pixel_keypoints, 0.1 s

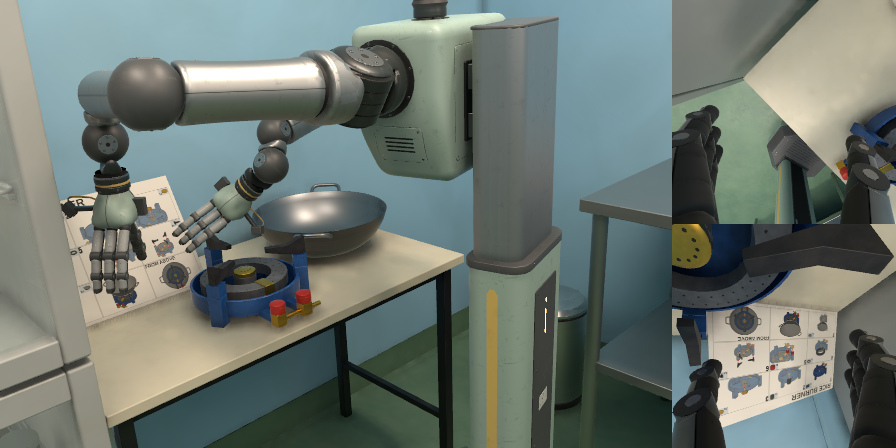R -303 21 1531, -70 63 34, -32 16 -94, 126, tips 0 -76 145, 23 74 146, 0 74 147, -23 74 147. L -381 79 1226, 5 95 32, 8 -32 94, 126, tips 0 76 145, 23 -74 147, 0 -74 147, -23 -74 147. Base. Camera 684, -7 -94 -32

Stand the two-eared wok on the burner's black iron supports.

R402461502383503502351520503t500501500i500499500m500500500r500500500 L283468503t500499500i500501500m500502500r500501500 B500500500
